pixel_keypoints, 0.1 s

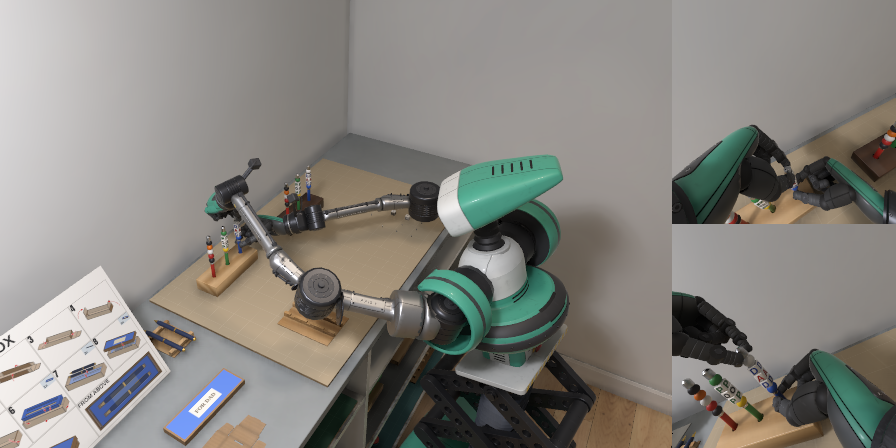R -271 51 1661, -72 64 -28, -65 -46 61, 0, tips 16 37 124, 16 56 125, 7 45 63, -10 43 56, -22 42 51. L -277 -22 1601, 24 55 80, 80 35 -49, 1, tips 15 -36 124, 16 -59 126, 6 -45 62, -10 -42 56, -22 -42 51. Base. Camera 1092, 1 -81 -58

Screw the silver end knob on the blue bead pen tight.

R436485500407527500403522500t501515495i503483493m500500500r500500500l500500500 L386450496404487500394485499t500501500i500499500m500500500r500500500l501501501 B500500500
